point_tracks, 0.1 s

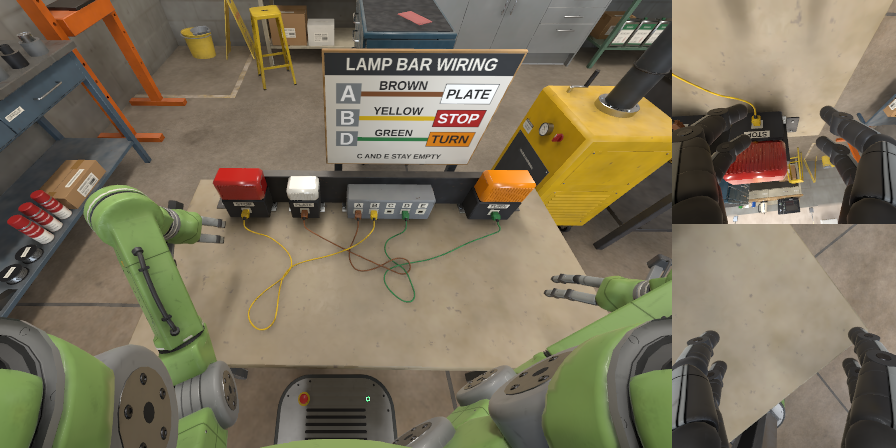R 538 172 545, 24 36 90, 79 47 -40, 126, tips 18 -74 147, 18 74 147, -18 74 147, -18 -74 147. L -330 18 631, -9 11 99, -99 -6 -8, 73, tips 18 44 147, 18 -45 146, -18 -44 146, -18 45 147. Base. Head 0 54. Camera 1495, 0 -58 -81
0: (639.1, 300.2, 0.437)
1: (553.5, 285.4, 0.574)
2: (636.0, 327.4, 0.516)
3: (0.018, -0.074, 0.147)
4: (0.018, 0.074, 0.147)
5: (-0.018, 0.074, 0.147)
6: (-0.018, -0.074, 0.147)
10: (172.2, 225.2, 0.512)
11: (178.4, 229.5, 0.627)
12: (218.3, 231.5, 0.634)
13: (0.018, 0.044, 0.147)
14: (0.018, -0.045, 0.146)
15: (-0.018, -0.044, 0.146)
16: (-0.018, 0.045, 0.147)
base: (0.000, 0.000, 0.000)
head: (0.000, 0.948)

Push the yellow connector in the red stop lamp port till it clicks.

done
